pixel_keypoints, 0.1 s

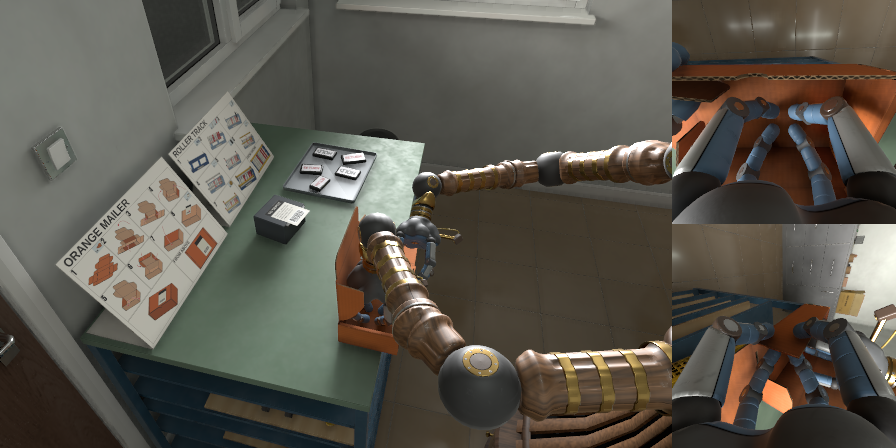R 189 152 1205, -24 92 -31, -77 -38 -51, 34, tips 0 -33 179, 32 0 179, -1 21 180, -20 0 179. L 96 228 1155, 3 75 66, 48 57 -67, 25, tips 0 22 176, 23 1 176, 0 -23 176, -23 0 176. Base. Camera 1783, -2 -74 -67

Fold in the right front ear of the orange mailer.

R579522500575588496566581504t500512494i477500491m501487490r513500490 L538590505544650498530622512t500515506i510499504m499489505r490499505 B500500500
